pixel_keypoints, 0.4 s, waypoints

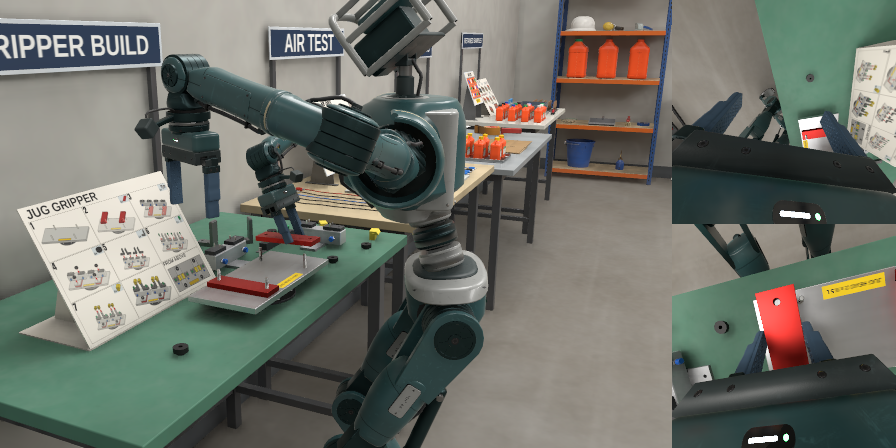R -104 28 1632, 37 93 8, -42 24 -88, 50. L -235 -34 1095, 0 96 27, -65 -21 73, 110. Base. Camera 578, 0 -96 -27

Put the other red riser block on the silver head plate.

R436452489460515487448525492 L354360500
